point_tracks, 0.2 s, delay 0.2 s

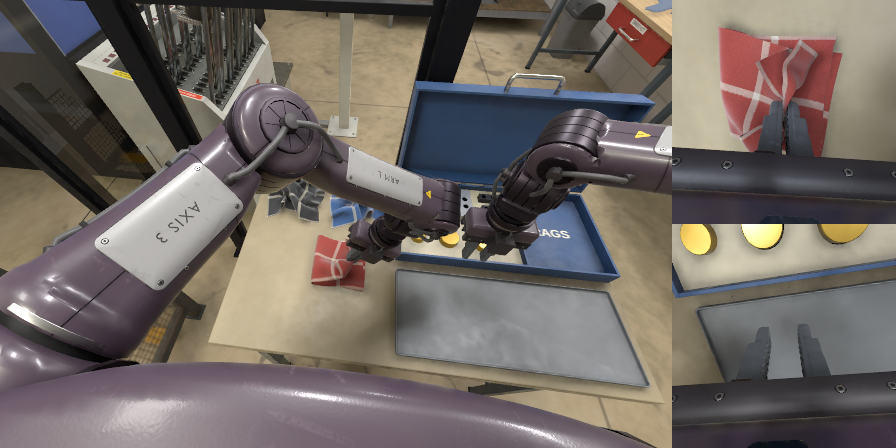R 290 61 579, 0 56 83, 98 15 -10, 26. L 42 80 679, -43 44 79, 89 37 28, 3. Base. Head 7 56. Camera 646, 0 -56 -83
0: (503.4, 219.5, 0.480)
1: (463.2, 250.8, 0.581)
2: (485.9, 254.3, 0.577)
10: (379.5, 235.8, 0.585)
11: (356.2, 257.4, 0.683)
12: (347.9, 254.1, 0.676)
base: (0.000, 0.000, 0.000)
head: (0.121, 0.969)

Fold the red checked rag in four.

0: (503.4, 219.5, 0.480)
1: (463.3, 250.9, 0.582)
2: (486.0, 254.3, 0.577)
10: (378.3, 237.7, 0.590)
11: (355.8, 258.9, 0.687)
12: (348.6, 256.2, 0.682)
base: (0.000, 0.000, 0.001)
